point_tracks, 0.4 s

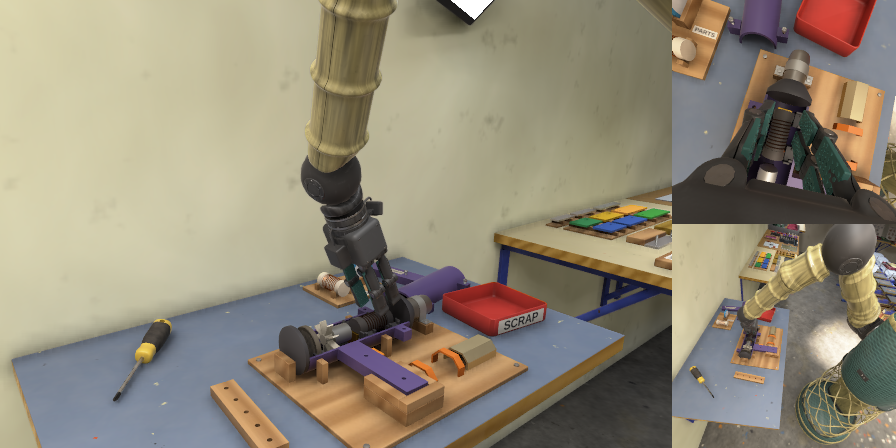R 66 116 848, 32 81 49, 63 21 -75, 35. Base. Camera 411, 1 -97 -25
0: (353.2, 235.3, 0.790)
1: (363.8, 288.3, 0.869)
2: (386.7, 298.8, 0.828)
base: (0.000, 0.000, 0.000)

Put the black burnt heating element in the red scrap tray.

0: (353.4, 239.5, 0.792)
1: (364.0, 292.1, 0.871)
2: (386.6, 302.6, 0.830)
